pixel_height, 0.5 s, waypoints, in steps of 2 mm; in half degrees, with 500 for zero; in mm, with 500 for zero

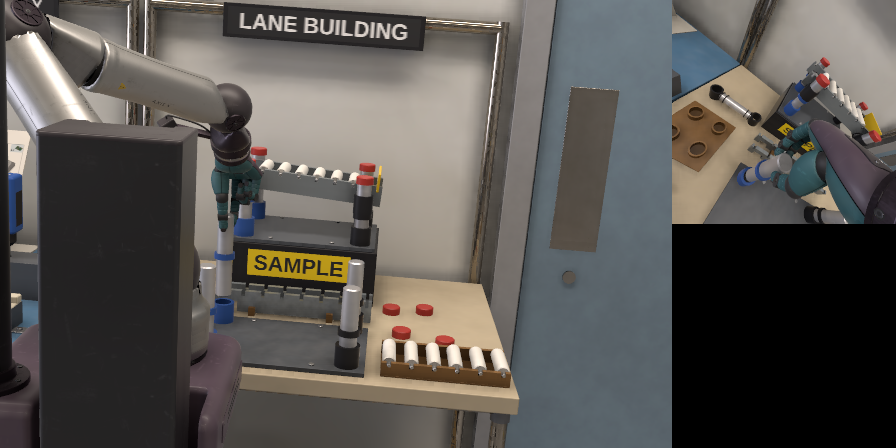R -166 356 1446, 0 100 0, 6 0 100, 20, tips 15 26 125, 24 61 126, 6 62 125, -10 43 56, -22 42 51. Camera 1408, 2 23 97, 100 -7 0

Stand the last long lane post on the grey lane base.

R225227519500500501485t502516496i498492497m500494498r500499500l501499501
